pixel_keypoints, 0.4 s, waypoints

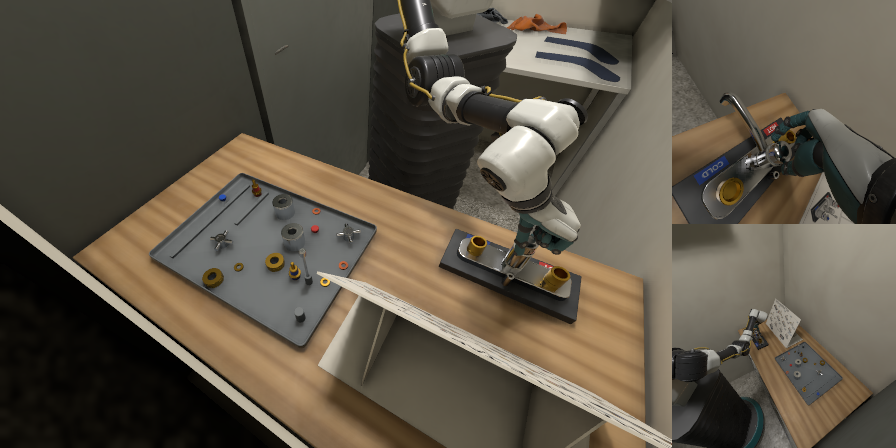R 360 34 572, 5 65 76, 99 5 -10, 12, tips -4 28 125, 34 65 125, 6 45 69, -10 42 62, -22 41 56. Base. Camera 589, -4 -65 -76

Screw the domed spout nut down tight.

R722457500684525499696526501t513512500i492487497m500500499r500500500l501500499 B500500500
